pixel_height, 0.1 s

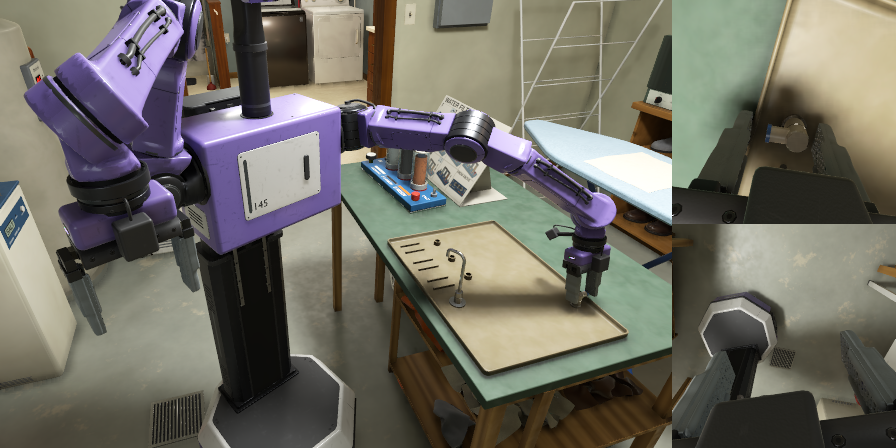R -213 320 379, 0 100 0, -75 0 -66, 94. L 587 698 830, 8 98 -17, -91 0 -40, 54. Base. Camera 736, 0 51 86, 100 1 0

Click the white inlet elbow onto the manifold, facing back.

R145296416 L581292037500500500460 B500500500
